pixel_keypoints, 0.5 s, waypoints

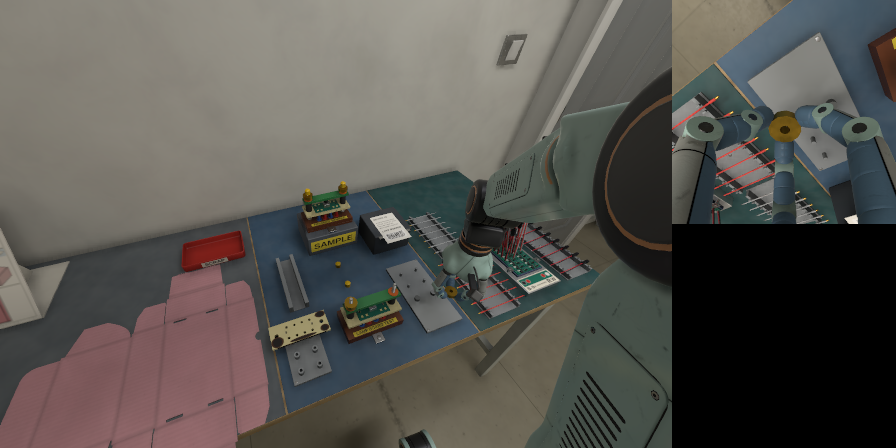R 264 152 617, 0 74 67, -74 -45 50, 22, tips 0 -19 147, 17 10 147, -17 10 147. Base. Camera 611, 0 -75 -66

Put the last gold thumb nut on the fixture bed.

R625509407612568441600572399t500506498i493495497m507496497 B500500500
